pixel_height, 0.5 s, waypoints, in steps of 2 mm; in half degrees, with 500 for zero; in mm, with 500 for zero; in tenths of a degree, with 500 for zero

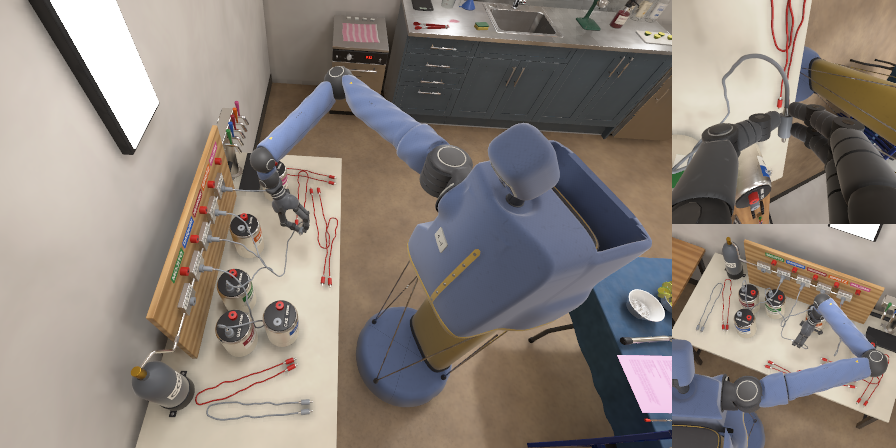R -80 1215 819, 44 86 -25, 89 -45 1, 9, tips 0 -15 176, 15 14 178, -15 19 178. Base. Camera 1460, 5 82 57, 100 -6 0

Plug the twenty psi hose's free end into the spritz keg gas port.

R288221144485569465491t500524488i500481491m500479492 B500500500
